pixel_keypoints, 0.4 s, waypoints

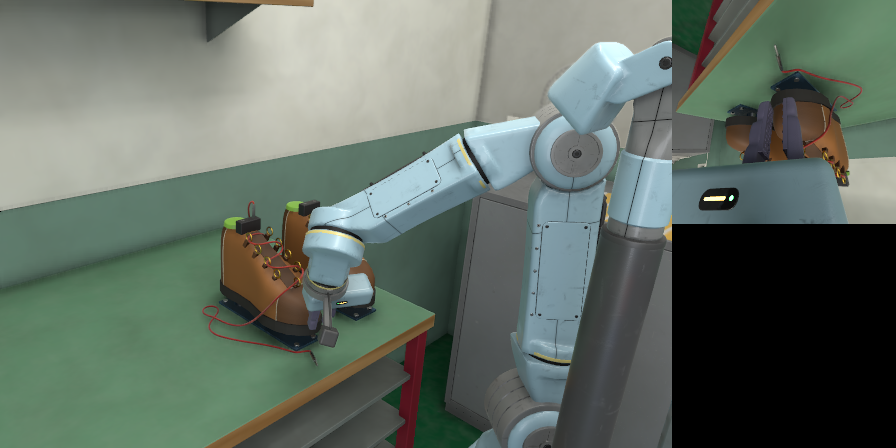R -33 159 932, -17 73 67, -94 8 -33, 13. Base. Camera 563, 5 -93 -36

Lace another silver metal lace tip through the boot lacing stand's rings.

R484623541483687537465691538 B500500500
